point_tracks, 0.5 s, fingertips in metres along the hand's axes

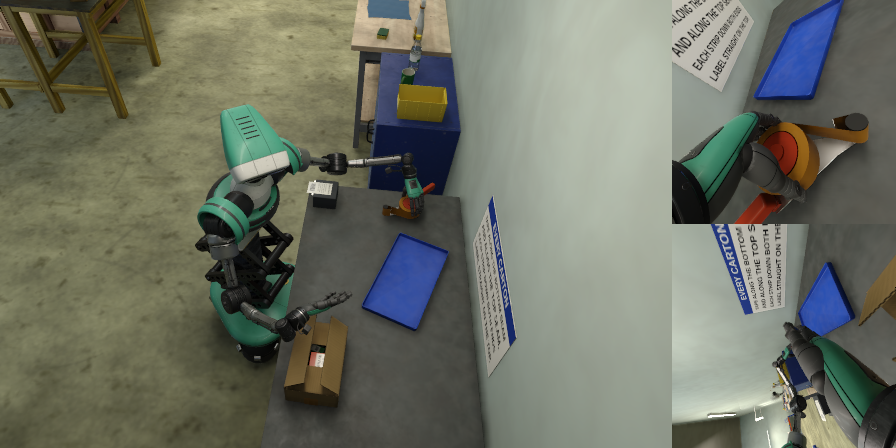R -27 201 1639, 26 -95 15, 80 30 52, 30, tips 55 104 74, 27 143 97, 5 154 102, -18 145 97, -39 121 88. L 341 -90 2211, -3 65 76, -33 -72 61, 96, tips 15 9 124, 21 -110 122, 4 -108 124, -13 -106 122, -28 -100 104. Base. Camera 2457, 3 -65 -76
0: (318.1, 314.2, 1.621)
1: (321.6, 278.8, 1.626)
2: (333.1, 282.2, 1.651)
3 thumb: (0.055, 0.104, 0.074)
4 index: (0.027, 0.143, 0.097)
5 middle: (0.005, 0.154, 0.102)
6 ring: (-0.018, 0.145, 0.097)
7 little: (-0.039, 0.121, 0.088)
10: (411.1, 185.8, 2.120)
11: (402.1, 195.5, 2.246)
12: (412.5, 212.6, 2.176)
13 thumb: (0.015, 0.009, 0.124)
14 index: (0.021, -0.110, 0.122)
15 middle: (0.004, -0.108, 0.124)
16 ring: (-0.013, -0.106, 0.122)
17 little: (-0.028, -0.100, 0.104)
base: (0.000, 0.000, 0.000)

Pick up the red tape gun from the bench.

0: (317.8, 314.2, 1.621)
1: (321.2, 278.8, 1.626)
2: (332.7, 282.1, 1.651)
6 ring: (-0.018, 0.146, 0.097)
7 little: (-0.040, 0.123, 0.085)
10: (408.4, 182.4, 2.102)
11: (399.8, 192.9, 2.226)
12: (409.6, 208.9, 2.160)
13 thumb: (0.015, -0.041, 0.124)
14 index: (0.021, -0.084, 0.128)
15 middle: (0.004, -0.087, 0.125)
16 ring: (-0.012, -0.098, 0.124)
